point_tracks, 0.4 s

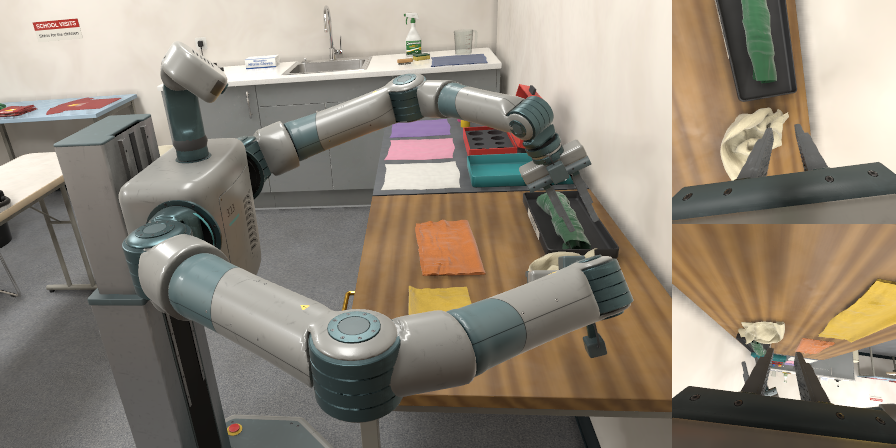R 380 106 976, 16 9 98, -99 3 16, 39. L 528 -9 1197, 53 79 30, 83 -44 -34, 40. Base. Camera 1497, -9 -90 -42
0: (568.5, 284.6, 0.858)
1: (569.0, 283.0, 0.972)
2: (534.0, 283.3, 0.981)
10: (557.1, 173.5, 1.161)
11: (593.9, 212.8, 1.187)
12: (566.7, 225.0, 1.207)
base: (0.000, 0.000, 0.000)

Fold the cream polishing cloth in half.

0: (569.8, 284.9, 0.858)
1: (570.2, 282.6, 0.971)
2: (535.2, 282.8, 0.981)
10: (558.7, 173.3, 1.160)
11: (596.2, 212.3, 1.186)
12: (569.0, 224.7, 1.206)
